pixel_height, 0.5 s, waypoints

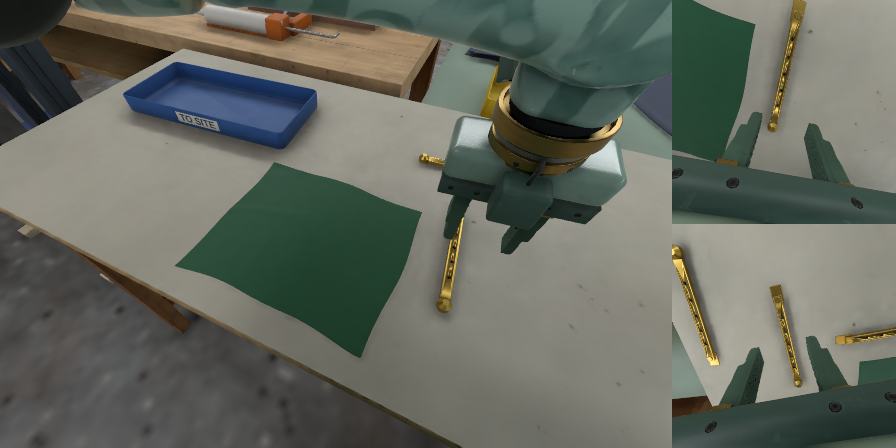R 284 244 380, 0 100 0, -34 0 -94, 48. L 152 250 183, 8 99 7, 93 -5 -37, 48. Base. Head -5 52. Camera 356, 0 79 62, 100 0 0

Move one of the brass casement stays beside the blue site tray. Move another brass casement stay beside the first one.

R484153044500501500489 L461236043500500500489 B500500500
